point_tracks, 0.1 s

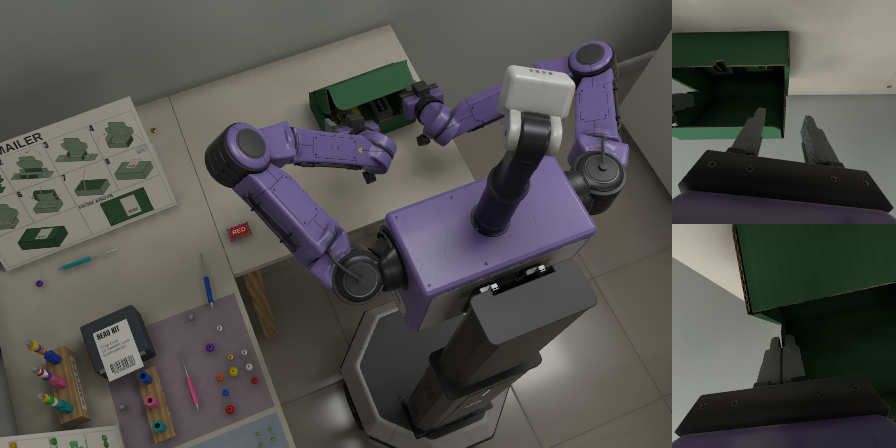R 171 -350 1698, -34 -61 72, -93 33 -16, 6. L 12 -231 1576, -32 -41 85, -95 19 -26, 50. Base. Camera 2321, 0 -40 -91
0: (424.8, 105.6, 1.612)
1: (408.8, 80.4, 1.700)
2: (399.1, 83.5, 1.696)
10: (358.4, 138.7, 1.474)
11: (325.8, 125.1, 1.567)
12: (354.6, 120.4, 1.585)
base: (0.000, 0.000, 0.000)

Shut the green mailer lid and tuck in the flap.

0: (424.7, 105.7, 1.612)
1: (407.7, 80.7, 1.699)
2: (400.3, 83.1, 1.696)
10: (362.7, 117.6, 1.435)
11: (330.8, 112.3, 1.538)
12: (364.4, 117.0, 1.559)
